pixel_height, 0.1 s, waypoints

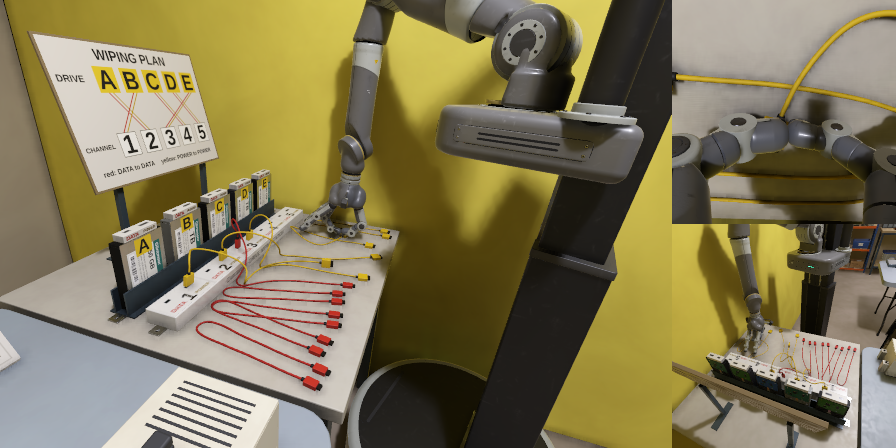R 52 444 967, -6 100 1, -98 -6 20, 0, tips 0 -8 156, 30 122 159, 0 11 159, -30 123 159. Base. Camera 454, 3 39 92, 100 -8 0

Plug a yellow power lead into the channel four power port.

R341234010500500500500t500499502i500503498m500497501r500502498 B500500500
